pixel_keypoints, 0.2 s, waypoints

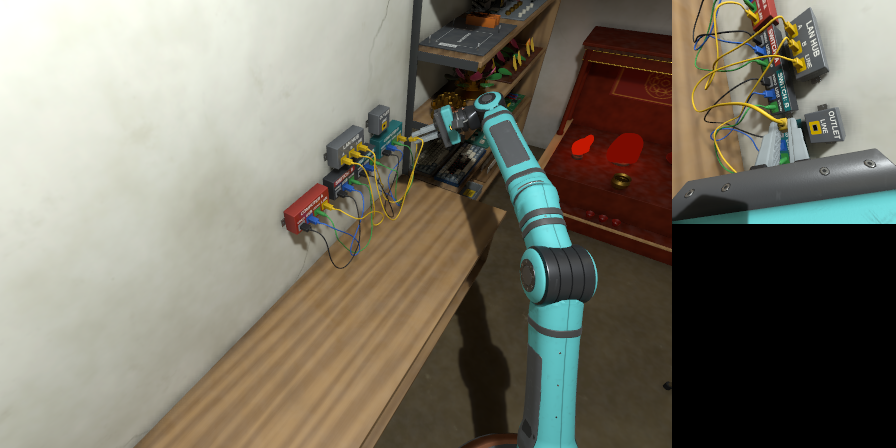R 253 -271 1257, -87 26 41, -43 -82 -38, 12. Camera 1037, -6 -73 -68

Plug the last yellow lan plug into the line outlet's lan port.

R612351531575368515574360516
